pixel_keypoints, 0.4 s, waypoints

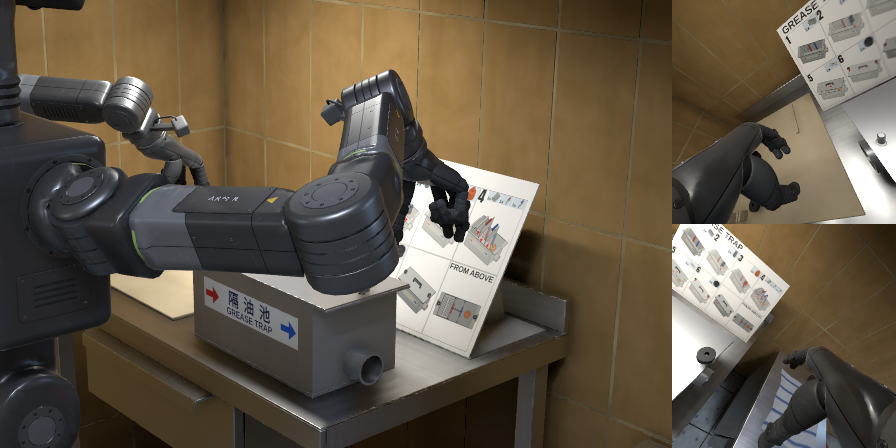R 116 21 1482, -1 96 29, 75 -18 64, 96, tips 15 -12 123, 24 105 124, 6 106 125, -10 40 66, -22 39 60. L -267 -30 1963, 0 96 29, -60 23 -77, 42, tips 15 -18 124, 24 -75 125, 7 -75 125, -10 -41 66, -22 -39 59. Base. Camera 723, 1 -96 -29

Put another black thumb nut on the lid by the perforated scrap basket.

R589390500t500500500i500500500m500500500r500501499l500500500 L307394548303496546314482548t499499500r500500500l500500499 B500500500
